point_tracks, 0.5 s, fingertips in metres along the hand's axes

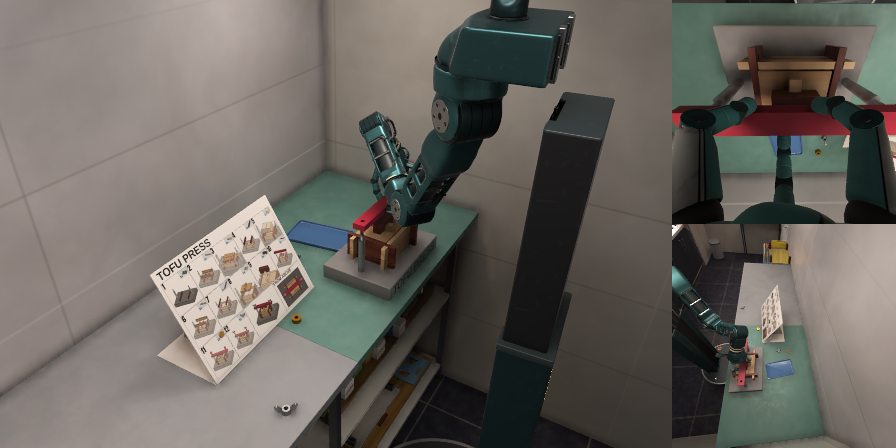R 152 -76 1621, -4 84 54, -88 22 -41, 60, tips 0 -45 152, 39 23 152, -22 13 156. Base. Camera 1001, -1 -85 -53
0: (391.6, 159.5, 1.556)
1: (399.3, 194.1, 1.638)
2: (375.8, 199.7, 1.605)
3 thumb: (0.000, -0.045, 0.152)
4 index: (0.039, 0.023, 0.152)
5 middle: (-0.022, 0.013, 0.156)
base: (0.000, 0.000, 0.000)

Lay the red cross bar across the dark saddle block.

0: (391.2, 160.2, 1.555)
1: (396.7, 195.4, 1.633)
2: (377.5, 200.0, 1.606)
3 thumb: (0.000, -0.044, 0.152)
4 index: (0.037, 0.022, 0.152)
5 middle: (-0.007, 0.005, 0.150)
